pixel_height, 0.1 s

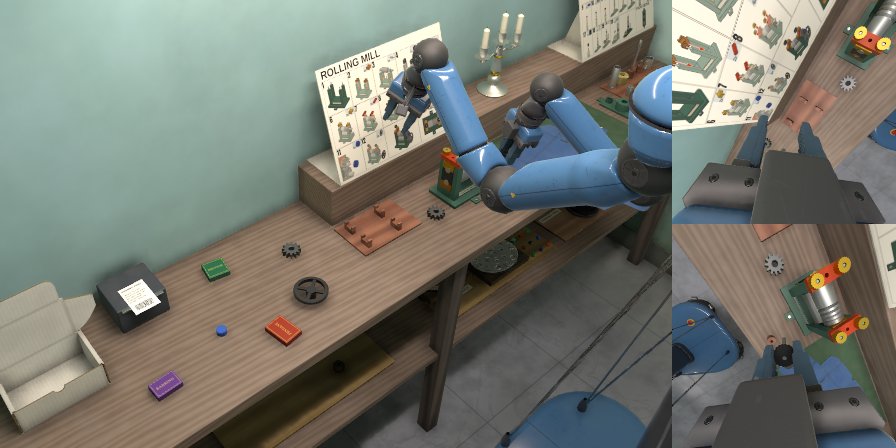R 442 1034 1419, -22 96 15, -34 -22 92, 25. L 154 907 1383, -23 92 31, 80 36 -48, 44. Base. Camera 1224, 1 67 74, 100 -1 0

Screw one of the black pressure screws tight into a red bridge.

R497141222507485503475 L396119317 B500500500
